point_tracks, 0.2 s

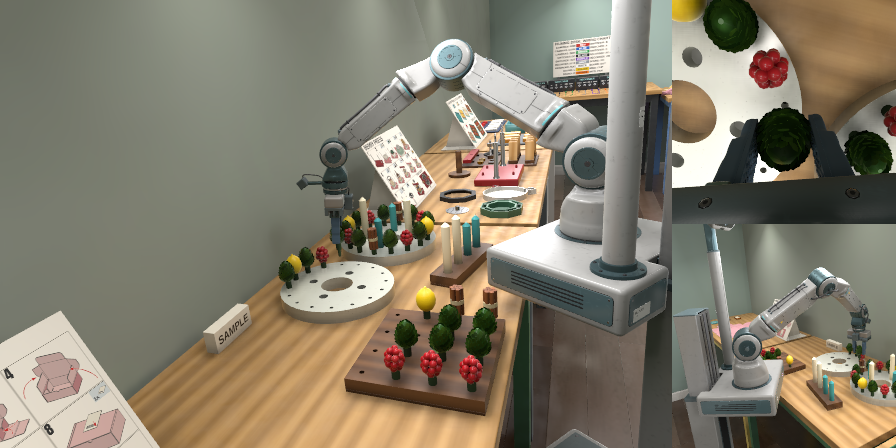R 3 32 1344, 4 95 31, 10 -31 94, 39. Base. Camera 559, -12 -94 -31
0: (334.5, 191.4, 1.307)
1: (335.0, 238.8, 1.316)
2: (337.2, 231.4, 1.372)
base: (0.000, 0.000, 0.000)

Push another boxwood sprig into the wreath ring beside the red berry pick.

0: (334.7, 192.3, 1.307)
1: (335.9, 237.3, 1.334)
2: (336.7, 234.6, 1.354)
